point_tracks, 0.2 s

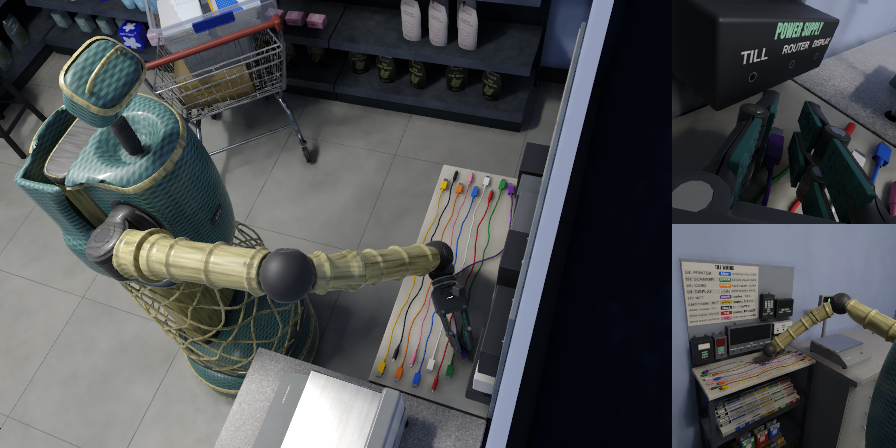R 318 302 1504, 24 93 -27, -97 25 1, 21. Base. Camera 1503, -15 -54 -83
0: (447.8, 296.9, 1.536)
1: (469.5, 341.1, 1.503)
2: (453.5, 345.1, 1.504)
base: (0.000, 0.000, 0.000)

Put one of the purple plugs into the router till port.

0: (447.6, 298.2, 1.545)
1: (469.2, 342.1, 1.513)
2: (453.4, 346.1, 1.514)
